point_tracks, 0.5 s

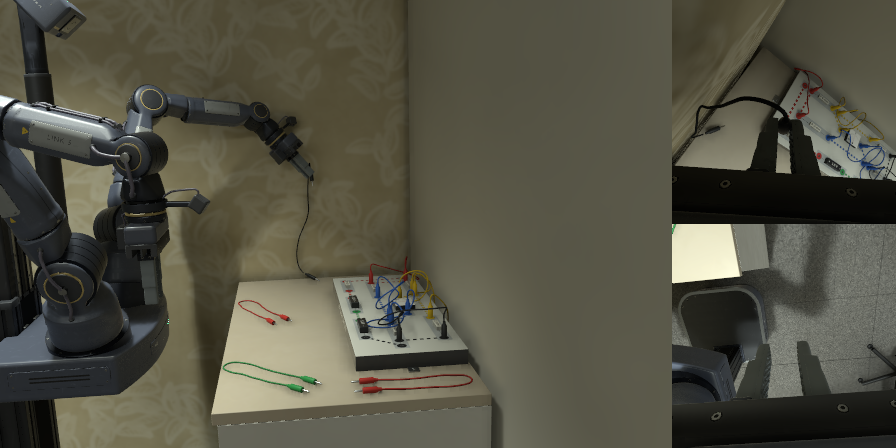R -294 112 1036, 4 98 20, 8 20 -98, 25. L -83 -151 1902, 68 72 16, 46 -24 -85, 11. Base. Camera 1371, -3 -98 -20
0: (145.6, 219.3, 1.012)
1: (155.4, 288.1, 1.058)
2: (150.0, 296.5, 1.014)
10: (279.1, 141.8, 1.883)
11: (309.2, 170.2, 1.889)
12: (304.9, 173.4, 1.915)
base: (0.000, 0.000, 0.000)

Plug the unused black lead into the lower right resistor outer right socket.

0: (145.5, 219.3, 1.012)
1: (155.4, 288.2, 1.058)
2: (149.9, 296.6, 1.014)
10: (274.5, 126.7, 1.861)
11: (303.2, 157.1, 1.874)
12: (301.8, 157.7, 1.893)
